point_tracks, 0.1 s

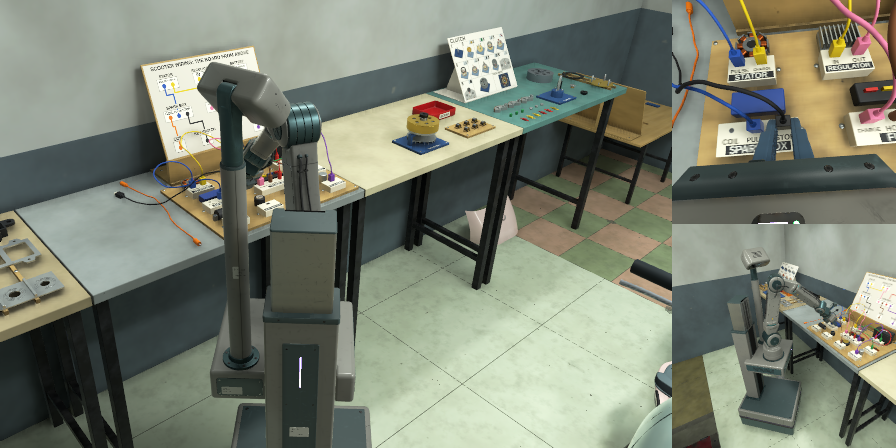R -319 -110 1945, -45 40 79, 75 -31 59, 17. Base. Camera 1808, 4 -86 -50
0: (244.9, 169.1, 1.849)
1: (226.6, 189.1, 1.934)
2: (236.6, 185.8, 1.955)
base: (0.000, 0.000, 0.000)

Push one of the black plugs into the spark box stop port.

0: (244.9, 170.3, 1.851)
1: (228.9, 189.5, 1.941)
2: (234.4, 187.7, 1.953)
